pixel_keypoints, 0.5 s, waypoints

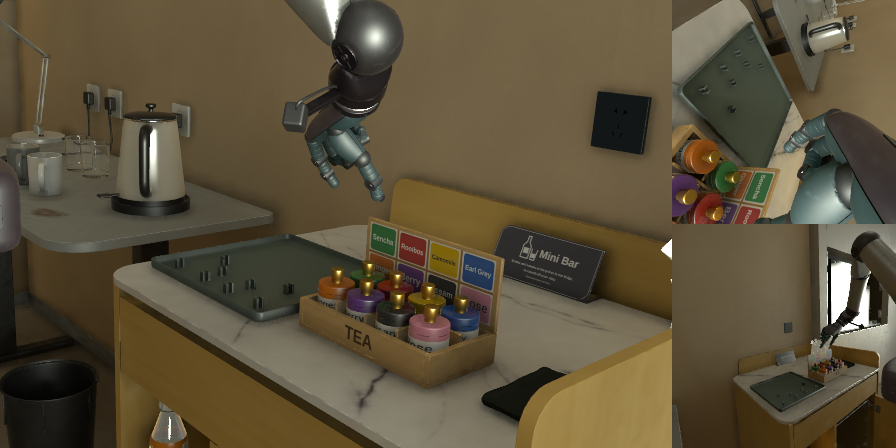R 21 -49 1018, 35 77 53, -63 -22 74, 48, tips 15 4 125, 15 89 126, 7 44 74, -10 41 65, -22 39 59. Base. Camera 417, 5 -97 -25

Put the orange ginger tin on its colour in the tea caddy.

R512309444564444449525428450t500500500i500500500m500500500r500500500l501500500 B500500500
